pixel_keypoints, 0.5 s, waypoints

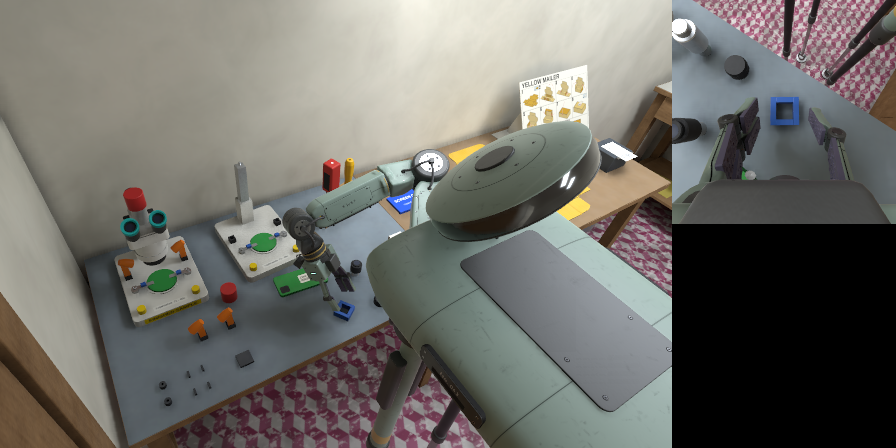R 12 194 1204, 43 79 44, -44 60 -67, 63. Base. Camera 1036, 6 -72 -69

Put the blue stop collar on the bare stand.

R483567517508600517495632517 B500500500
